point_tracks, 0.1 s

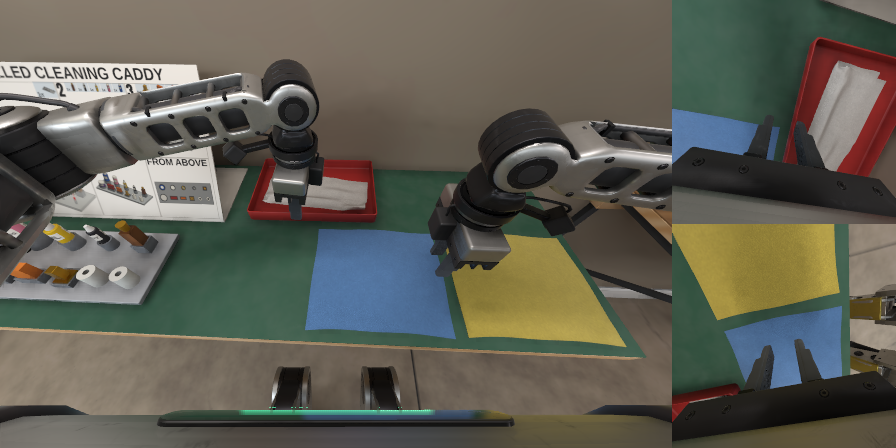R 176 60 383, 0 62 79, -5 79 -62, 30. L -74 -36 446, -10 56 82, 6 -82 57, 30. Base. Head 0 52. Camera 411, 0 -62 -79
0: (474.7, 211.8, 0.289)
1: (436.8, 246.1, 0.399)
2: (443.8, 272.5, 0.368)
10: (293.5, 155.2, 0.347)
11: (298.8, 195.2, 0.460)
12: (294.7, 215.0, 0.432)
base: (0.000, 0.000, 0.000)
head: (0.000, 0.907)

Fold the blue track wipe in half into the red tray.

0: (471.4, 216.4, 0.296)
1: (435.0, 248.8, 0.406)
2: (441.7, 275.0, 0.375)
10: (305.1, 173.2, 0.330)
11: (311.4, 211.8, 0.441)
12: (308.0, 233.4, 0.412)
